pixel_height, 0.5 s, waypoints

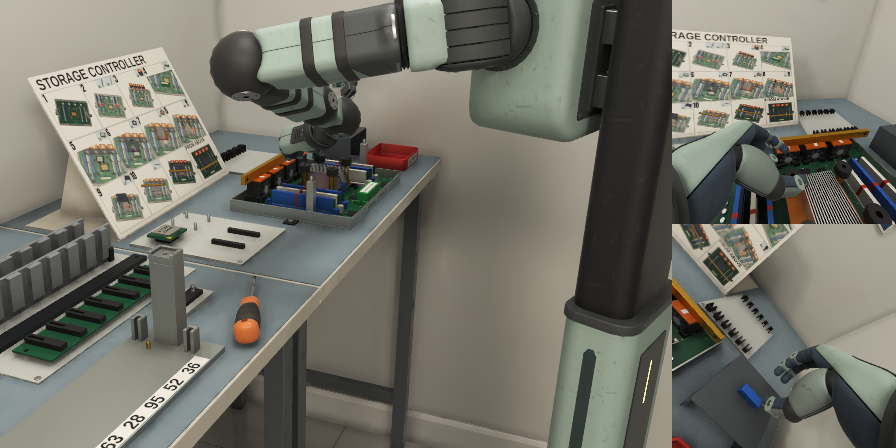R 17 344 1708, 0 100 1, -94 -1 35, 28, tips 13 19 104, 20 60 106, 5 59 105, -8 34 55. L -54 387 1406, 15 64 76, 98 -1 -18, 22, tips 13 -16 104, 13 -63 105, 6 -36 62, -9 -34 55. Base. Camera 481, 1 36 93, 100 -2 0

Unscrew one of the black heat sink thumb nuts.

R339098137500500500501t500500500i500500500m500500500r500500500 L301146104500520500500t500500500i500500500m500500500r500500500
